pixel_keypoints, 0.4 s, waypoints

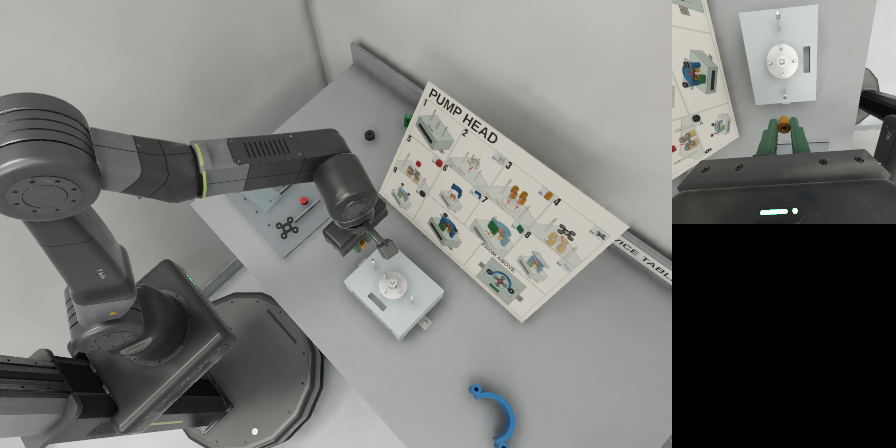R 48 34 834, 15 38 91, -72 68 -16, 17. Camera 941, -15 -38 -91

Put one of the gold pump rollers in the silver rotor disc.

R554533443560560449553570452
